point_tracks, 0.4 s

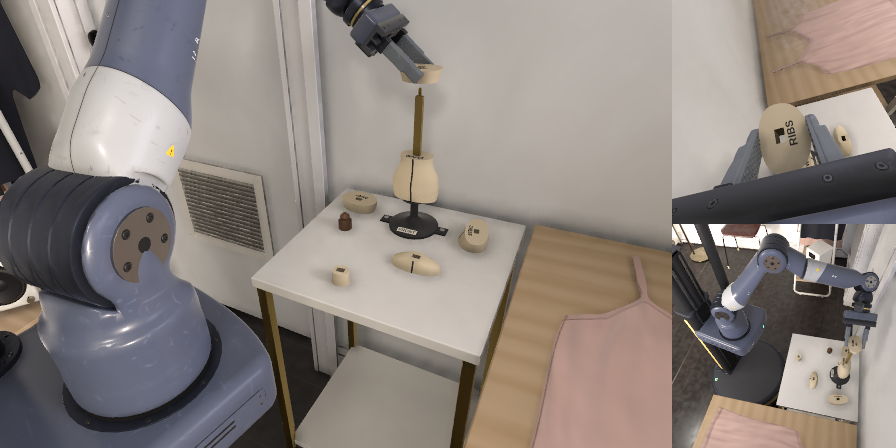R 142 -259 754, 70 71 4, -46 49 -74, 49. Base. Camera 507, -5 -84 -54
0: (369.3, 16.7, 0.749)
1: (425.8, 63.8, 0.779)
2: (412.4, 73.7, 0.728)
base: (0.000, 0.000, 0.000)

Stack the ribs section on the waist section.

0: (370.6, 20.4, 0.753)
1: (426.1, 68.0, 0.780)
2: (412.8, 77.5, 0.733)
